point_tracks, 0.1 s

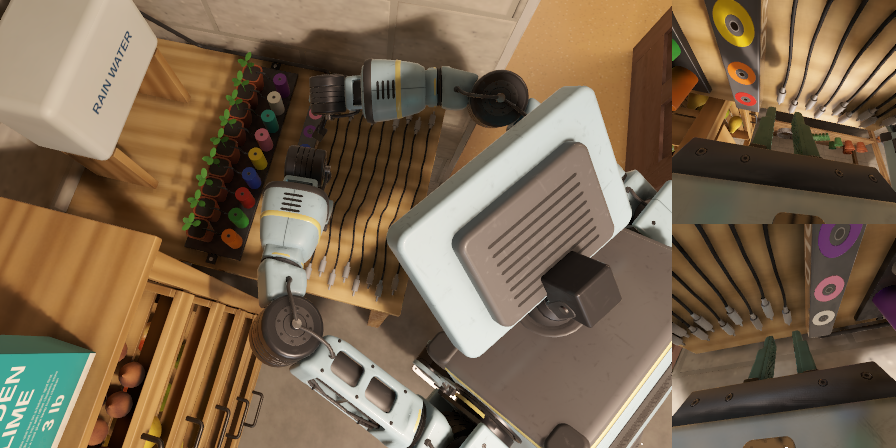R 18 -299 1073, 16 -25 95, -97 -20 11, 24. L -74 40 989, -9 71 70, 97 23 -11, 24. Base. Camera 1030, -5 -26 -96
0: (334.4, 94.9, 0.959)
1: (352.1, 97.5, 1.071)
2: (333.7, 94.3, 1.076)
10: (303.0, 200.3, 0.905)
11: (310.5, 243.8, 0.987)
12: (291.2, 239.0, 0.992)
base: (0.000, 0.000, 0.000)

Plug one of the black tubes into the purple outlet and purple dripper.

0: (333.2, 94.9, 0.970)
1: (350.2, 97.5, 1.083)
2: (333.7, 94.4, 1.087)
10: (300.9, 205.3, 0.914)
11: (307.8, 247.8, 0.996)
12: (290.0, 243.4, 1.000)
